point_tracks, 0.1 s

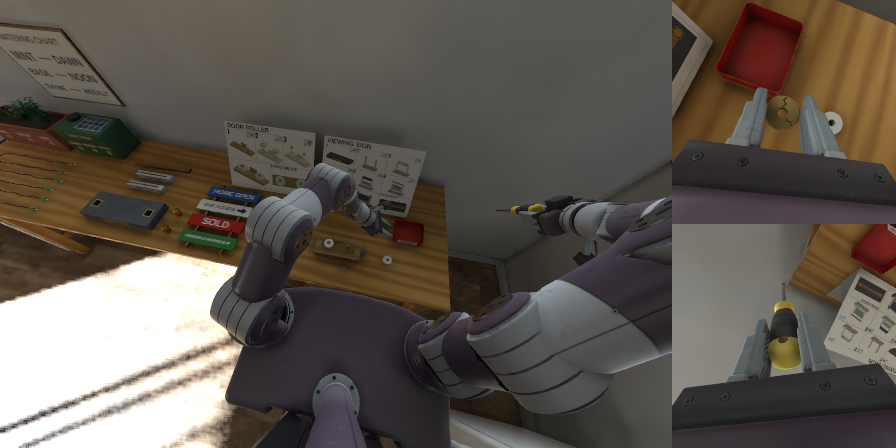R 516 -28 586, 14 -13 98, -90 40 18, 31. L 207 28 900, 70 38 60, -3 86 -51, 37. Base. Camera 879, 0 -52 -86
0: (573.7, 217.4, 0.468)
1: (542.6, 208.5, 0.581)
2: (522.0, 216.4, 0.591)
10: (368.2, 218.1, 0.828)
11: (387.1, 236.2, 0.885)
12: (385.8, 223.9, 0.915)
base: (0.000, 0.000, 0.000)

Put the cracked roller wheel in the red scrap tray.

0: (573.8, 217.4, 0.468)
1: (540.7, 209.2, 0.582)
2: (523.9, 215.6, 0.590)
10: (381.0, 215.0, 0.835)
11: (399.0, 232.8, 0.894)
12: (397.4, 221.0, 0.922)
